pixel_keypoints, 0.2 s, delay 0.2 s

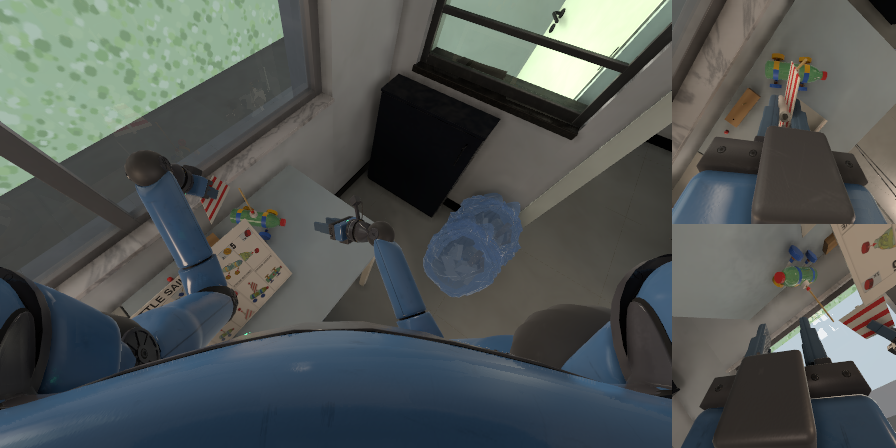R -41 0 831, -73 -13 67, -68 28 -68, 44. L -370 -91 733, 6 10 99, 97 21 -7, 17. Base. Camera 941, 0 -48 -88

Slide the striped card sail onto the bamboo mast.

R514506500 L371401522398425518389423517 B500500500
